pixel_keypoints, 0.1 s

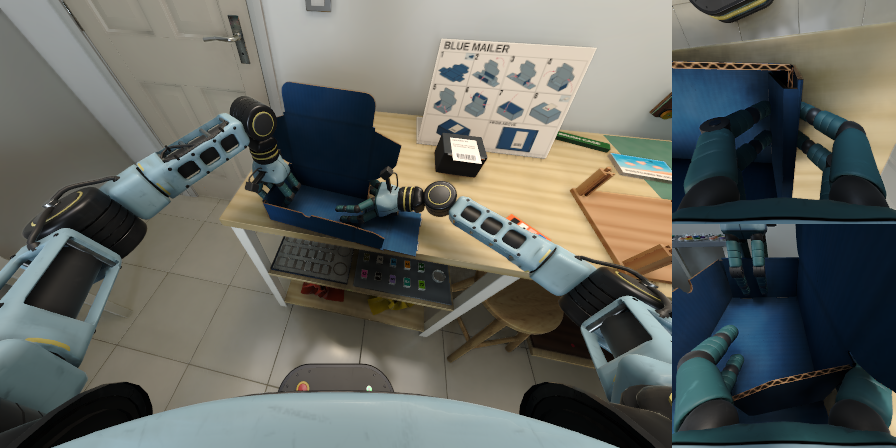R 37 -68 602, -89 -6 46, 34 -75 56, 95, tips 19 -56 131, 19 56 131, -19 57 131, -19 -56 131. L -149 -69 608, 5 61 79, -95 -22 22, 20, tips 19 16 128, 19 -20 130, -19 -20 129, -19 15 128. Base. Head 0 53. Camera 1268, 0 -60 -80

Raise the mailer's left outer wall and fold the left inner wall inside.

R556465512506486523518443507t500499500i500499500m500500500r500512502 L425405514440460502447461506t500497499i500520492m500511496r500486495 B500500500
